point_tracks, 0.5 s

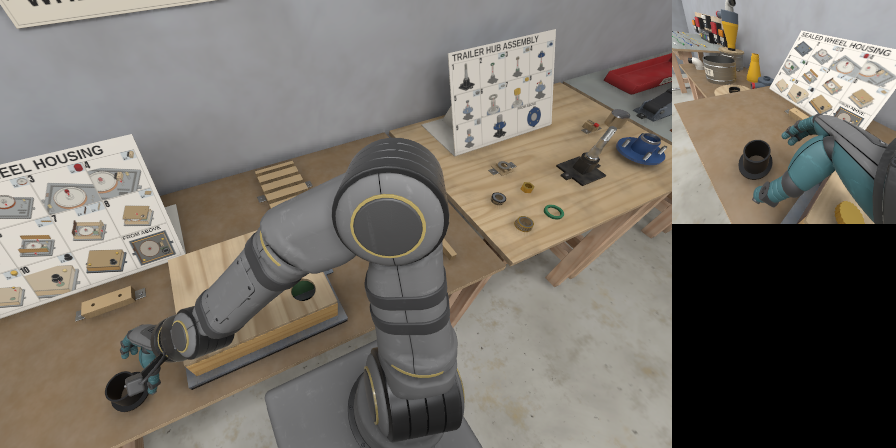R -326 242 545, -36 84 41, -74 -52 43, 71, tips 13 -2 104, 18 82 105, 3 82 105. Base. Camera 1484, 0 -63 -78
0: (148.3, 316.3, 0.496)
1: (152.9, 388.6, 0.525)
2: (126.8, 349.4, 0.565)
3: (0.013, -0.002, 0.104)
4: (0.018, 0.082, 0.105)
5: (0.003, 0.082, 0.105)
base: (0.000, 0.000, 0.000)

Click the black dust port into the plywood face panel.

0: (153.2, 341.2, 0.492)
1: (129.8, 406.2, 0.520)
2: (129.7, 351.5, 0.574)
4: (0.018, 0.081, 0.105)
5: (0.003, 0.081, 0.105)
